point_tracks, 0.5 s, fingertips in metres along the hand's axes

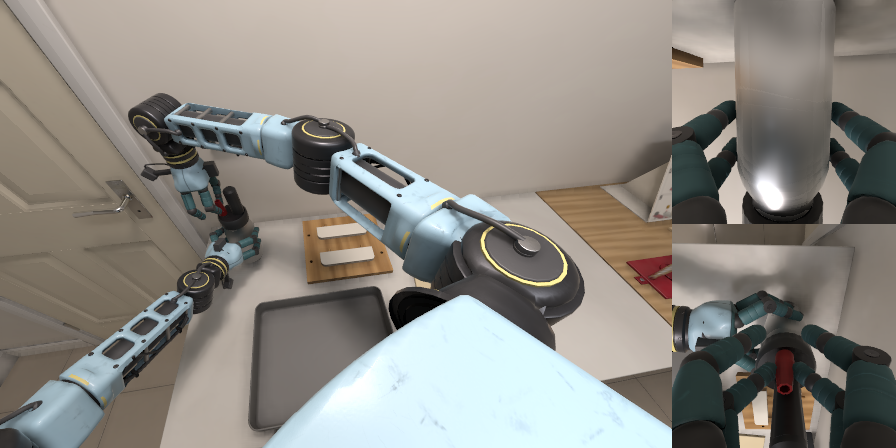R -306 -41 599, 2 65 76, -18 -75 64, 28, tips 19 -22 131, 19 22 131, -19 14 130, -19 -13 130. L -267 32 692, 8 -48 87, -100 -6 6, 71, tips 18 43 131, 19 -44 131, -19 -43 131, -19 43 131. Base. Head -47 49. Camera 640, 0 -65 -76
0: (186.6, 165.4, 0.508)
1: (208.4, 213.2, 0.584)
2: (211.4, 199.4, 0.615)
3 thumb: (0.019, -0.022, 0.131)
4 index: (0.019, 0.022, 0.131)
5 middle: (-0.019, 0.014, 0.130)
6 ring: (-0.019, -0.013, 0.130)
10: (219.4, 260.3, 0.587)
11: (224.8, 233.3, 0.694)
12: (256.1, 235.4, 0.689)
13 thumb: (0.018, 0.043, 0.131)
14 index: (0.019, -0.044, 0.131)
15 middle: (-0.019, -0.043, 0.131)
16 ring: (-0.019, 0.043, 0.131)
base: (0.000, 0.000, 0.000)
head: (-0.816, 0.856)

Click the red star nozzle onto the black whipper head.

0: (185.8, 163.0, 0.506)
1: (207.3, 211.4, 0.581)
2: (210.4, 197.8, 0.612)
5 middle: (-0.019, -0.007, 0.120)
6 ring: (-0.019, 0.007, 0.120)
10: (219.3, 260.5, 0.588)
11: (227.1, 233.7, 0.695)
12: (253.3, 235.5, 0.691)
13 thumb: (0.019, 0.027, 0.130)
14 index: (0.020, -0.019, 0.128)
15 middle: (-0.018, -0.018, 0.128)
16 ring: (-0.018, 0.018, 0.127)
